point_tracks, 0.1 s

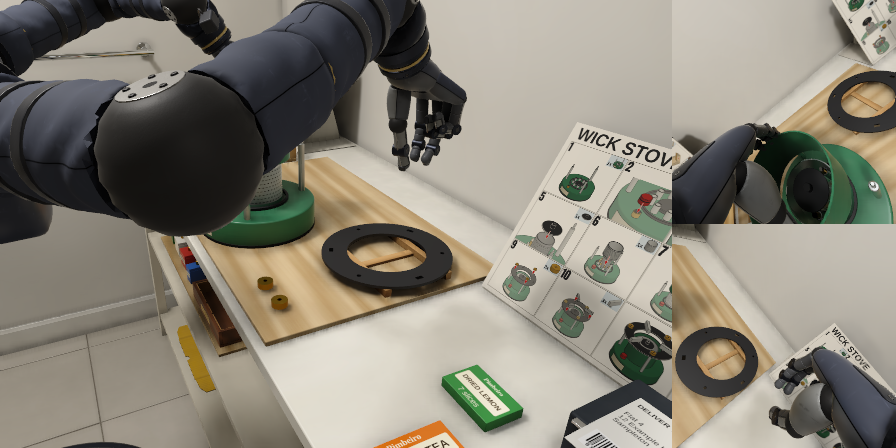R 99 -88 688, -2 90 44, 67 -32 68, 22, tips 15 28 125, 23 66 126, 6 66 126, -10 40 66, -22 39 60. L -151 -202 987, -1 91 41, -92 16 -37, 96, tips 17 26 116, 21 -115 119, 4 -114 122, -12 -110 120, -29 -106 101. Base. Camera 479, 2 -90 -43
0: (419.6, 58.7, 0.635)
1: (402.1, 158.6, 0.673)
2: (420.8, 151.1, 0.702)
3: (0.015, 0.028, 0.125)
4: (0.023, 0.066, 0.126)
5: (0.006, 0.066, 0.126)
6: (-0.010, 0.040, 0.066)
7: (-0.022, 0.039, 0.060)
10: (249.9, 46.1, 0.937)
11: (222.7, 116.7, 0.966)
12: (283.6, 111.4, 1.008)
13: (0.017, 0.026, 0.116)
14: (0.021, -0.115, 0.119)
15: (0.004, -0.114, 0.122)
16: (-0.012, -0.110, 0.120)
17: (-0.029, -0.106, 0.101)
base: (0.000, 0.000, 0.000)

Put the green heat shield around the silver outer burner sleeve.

0: (419.5, 58.6, 0.635)
1: (402.0, 158.5, 0.673)
2: (420.8, 151.0, 0.702)
7: (-0.021, 0.039, 0.060)
10: (250.4, 60.8, 0.949)
11: (223.6, 130.1, 0.977)
12: (283.7, 124.3, 1.020)
13: (0.010, 0.010, 0.121)
14: (0.020, -0.094, 0.126)
15: (0.005, -0.097, 0.125)
16: (-0.010, -0.099, 0.123)
17: (-0.028, -0.106, 0.101)
